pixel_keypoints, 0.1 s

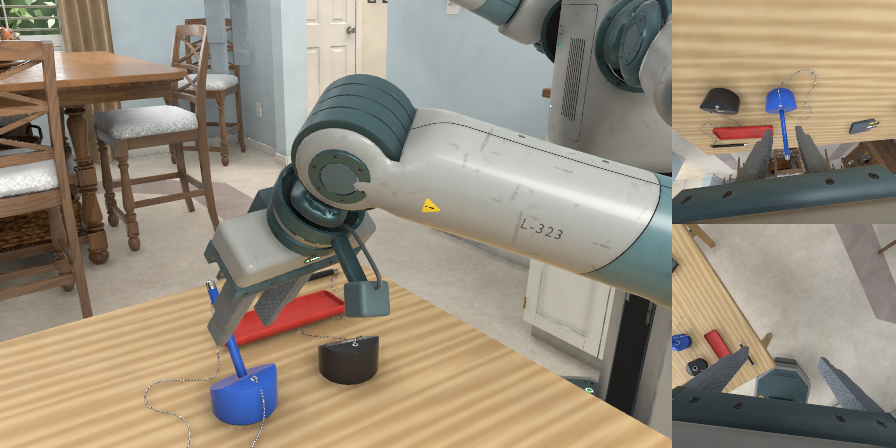R -166 -259 915, 1 93 36, 8 -36 93, 128. L -90 94 564, -40 57 72, -75 24 -61, 42. Camera 394, -1 -93 -36

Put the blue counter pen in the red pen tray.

R390140500383263500406250500 L443559523
